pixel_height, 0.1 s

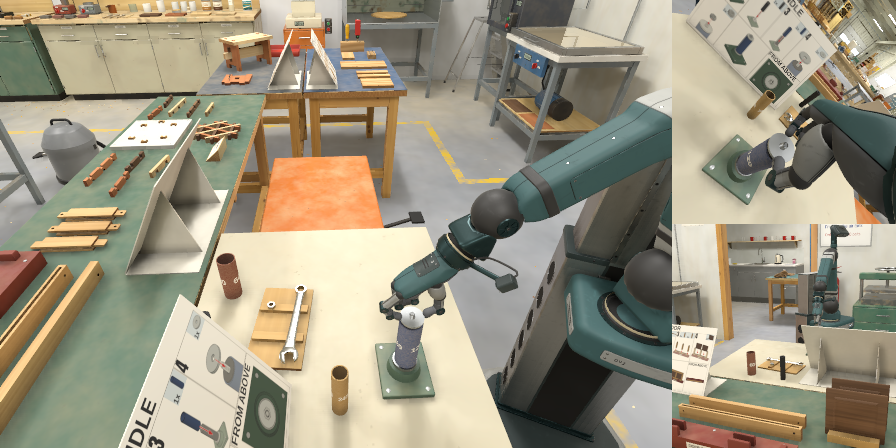R 130 536 446, 0 100 0, -100 0 -10, 23, tips 15 21 107, 17 73 108, 6 45 63. Base. Camera 695, -1 59 81, 100 1 0

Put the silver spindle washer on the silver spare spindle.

R411316162500500500485t501506498i501492498m500500500 B500500500
